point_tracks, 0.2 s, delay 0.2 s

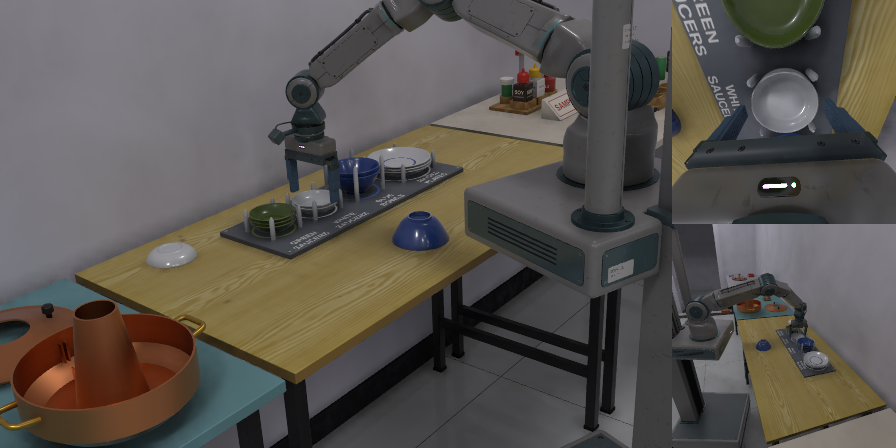R -47 -71 1808, 7 92 38, -73 -21 65, 110. Base. Camera 679, -8 -92 -38
0: (308.5, 136.6, 1.763)
1: (335.2, 195.9, 1.766)
2: (291.9, 184.7, 1.850)
base: (0.000, 0.000, 0.000)

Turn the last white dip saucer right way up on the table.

0: (295.9, 121.5, 1.729)
1: (307.4, 183.3, 1.737)
2: (279.5, 171.1, 1.805)
